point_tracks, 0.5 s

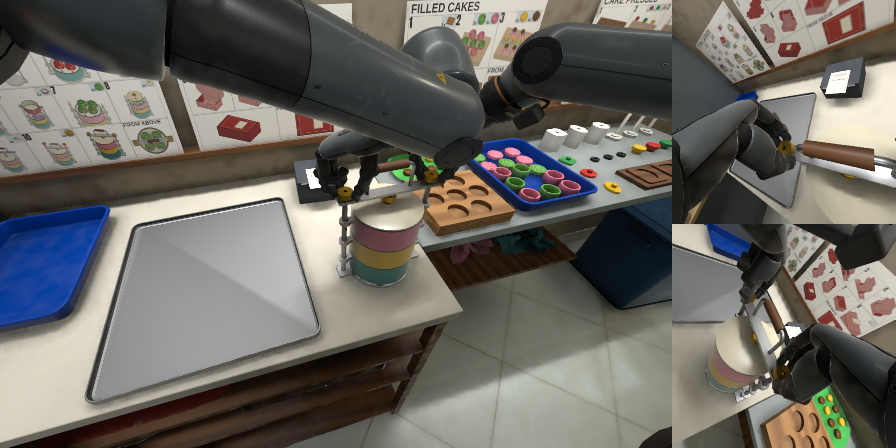R 174 -91 515, 0 72 69, -85 -37 38, 18, tips 17 30 123, 25 65 124, 6 64 124, -13 41 63. L 19 -57 479, -1 73 68, 86 35 -37, 19, tips 17 -30 123, 25 -65 124, 6 -65 125, -13 -40 63. Base. Head -7 43. Camera 512, 0 -73 -69
0: (450.0, 105.5, 0.433)
1: (441.9, 175.8, 0.508)
2: (421.2, 169.5, 0.523)
3: (0.017, 0.030, 0.123)
4: (0.025, 0.065, 0.124)
5: (0.006, 0.064, 0.124)
6: (-0.013, 0.041, 0.063)
10: (348.9, 118.7, 0.398)
11: (356.3, 192.5, 0.472)
12: (336.1, 185.5, 0.486)
13: (0.017, -0.030, 0.123)
14: (0.025, -0.065, 0.124)
15: (0.006, -0.065, 0.125)
16: (-0.013, -0.040, 0.063)
base: (0.000, 0.000, 0.000)
head: (-0.122, 0.759)

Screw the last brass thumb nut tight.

0: (448.1, 105.0, 0.433)
1: (434.1, 175.8, 0.507)
2: (426.9, 169.0, 0.524)
3: (0.019, 0.048, 0.118)
4: (0.024, 0.056, 0.121)
5: (0.006, 0.055, 0.121)
6: (-0.013, 0.042, 0.057)
10: (349.6, 118.8, 0.395)
11: (346.7, 193.4, 0.469)
12: (345.9, 184.9, 0.486)
13: (0.019, -0.049, 0.117)
14: (0.024, -0.057, 0.122)
15: (0.006, -0.053, 0.121)
16: (-0.013, -0.040, 0.058)
